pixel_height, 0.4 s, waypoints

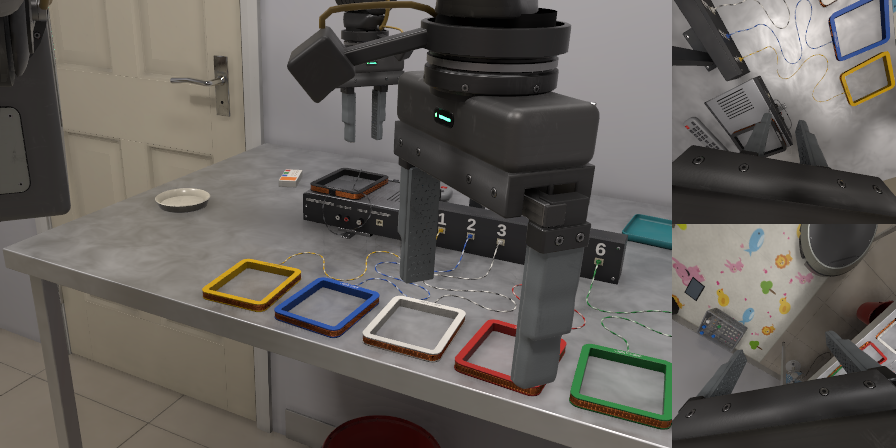R 75 182 339, 0 100 -1, -37 0 93, 110. L 45 259 1031, 1 100 -3, -92 -1 -39, 35. Base. Camera 444, 0 37 93, 100 -1 0

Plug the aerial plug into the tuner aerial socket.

R466308261500500500500 L357132165500434499500 B500500500
